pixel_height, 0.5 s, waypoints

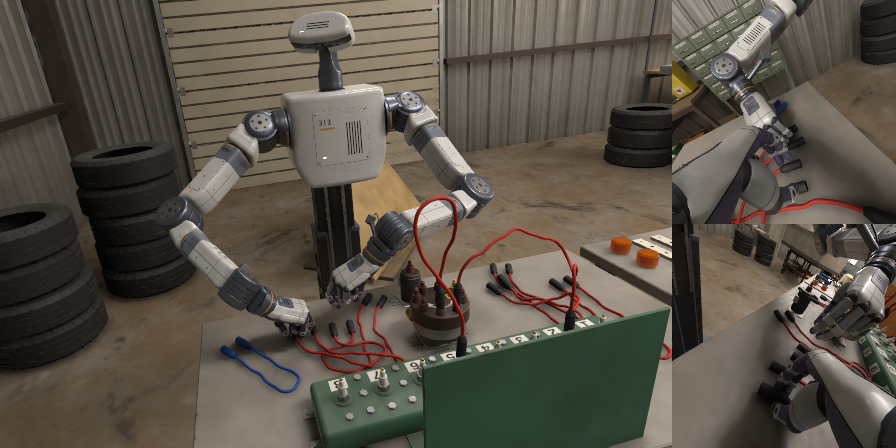R -162 656 937, -1 98 20, 95 -5 30, 14, tips 15 31 124, 24 60 126, 6 60 125, -10 40 61, -21 40 55. L -29 589 963, -11 98 18, 95 5 30, 33, tips 15 -23 124, 24 -71 125, 7 -71 126, -10 -40 66, -21 -39 60. Base. Camera 674, -3 37 93, 100 9 0

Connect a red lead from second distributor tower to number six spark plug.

R274328051509484481486t501511497i499494498m500495498r500501496l500501496 L339301085t500500500i500500500m500500500r500500500l500500500 B500500500
